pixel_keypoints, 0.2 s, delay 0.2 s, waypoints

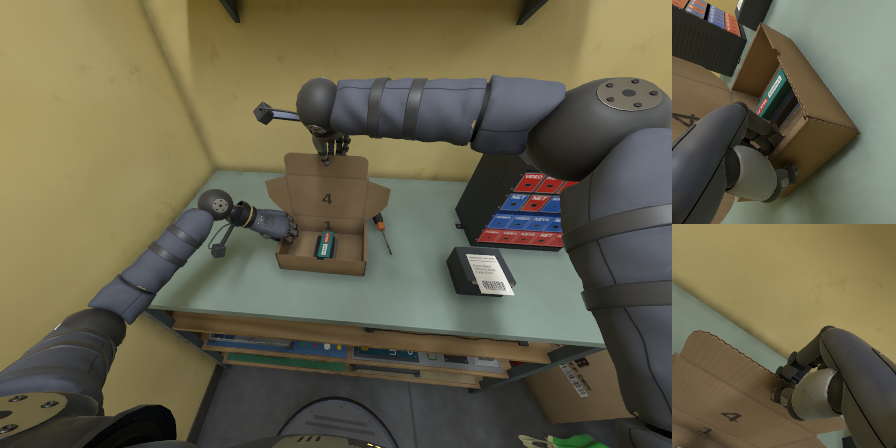R -24 -162 558, 2 53 85, 10 -84 53, 0, tips 15 40 124, 21 52 126, 5 53 124, -13 53 122, -28 54 109. L -155 48 677, 9 38 92, -99 -4 11, 5, tips 16 -38 123, 21 -57 125, 4 -58 124, -12 -58 121, -28 -58 109. Base. Head 7 46. Camera 572, 0 -70 -72

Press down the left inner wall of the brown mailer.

R483357466489411502490401493t507543473i498475487m499490495r501493497l501498499 L434500498445522498451523499t501484494i499509497m500504498r500504498l500500500 B500500500
